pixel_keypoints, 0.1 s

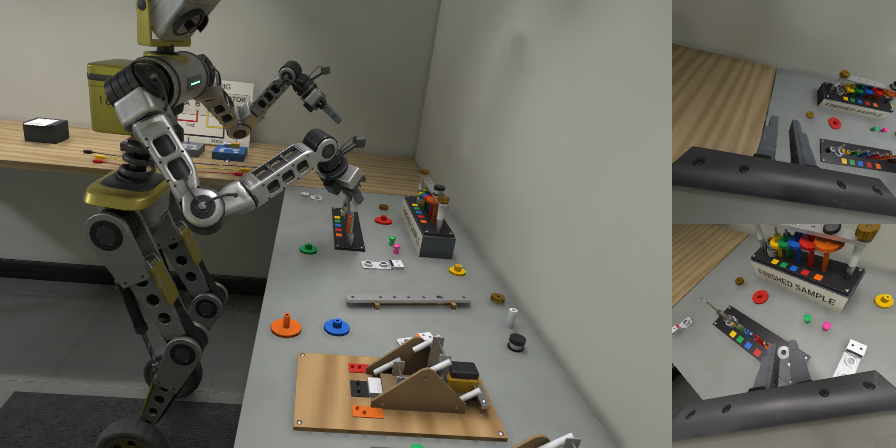R 49 -67 1247, 40 51 76, 73 32 -60, 15. L 5 -344 1613, 72 64 26, 1 37 -93, 17. Base. Camera 535, 10 -92 -37

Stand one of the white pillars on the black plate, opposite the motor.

R498420501515460498520464505 L474303500
